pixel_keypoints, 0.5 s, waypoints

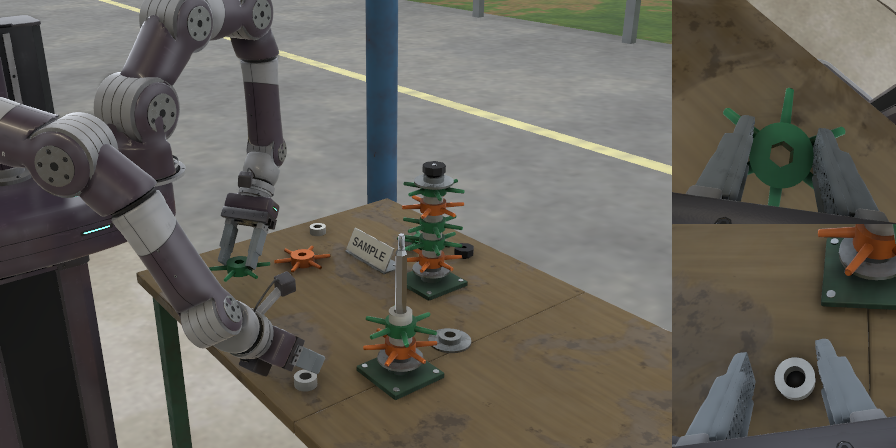R -54 203 1225, 49 35 80, 78 24 -58, 50. L -184 67 1493, -22 94 -26, -93 -13 34, 47. Base. Camera 731, -2 -91 -40

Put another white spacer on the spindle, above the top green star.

R420667500 L469403397447500386480501395 B500500500
